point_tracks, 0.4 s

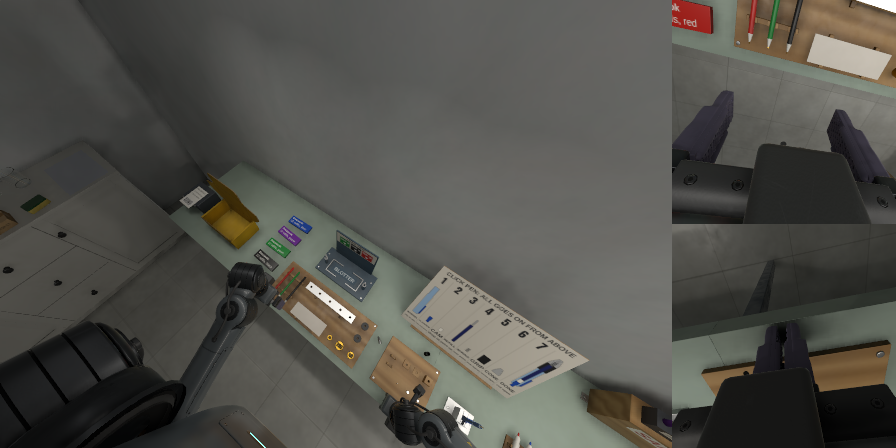R 183 613 751, 0 51 86, -79 -53 31, 8. L -222 239 740, 0 50 86, 84 47 -28, 94. Base. Camera 970, 0 -50 -86
0: (398.6, 414.1, 0.647)
1: (393.3, 409.0, 0.747)
2: (386.1, 402.6, 0.755)
10: (256.7, 285.7, 0.636)
11: (280.9, 305.2, 0.724)
12: (254.9, 285.7, 0.755)
base: (0.000, 0.000, 0.000)

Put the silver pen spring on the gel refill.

0: (399.1, 414.5, 0.643)
1: (393.5, 409.1, 0.743)
2: (386.8, 403.1, 0.751)
10: (256.6, 285.6, 0.636)
11: (280.9, 305.1, 0.724)
12: (254.9, 285.6, 0.755)
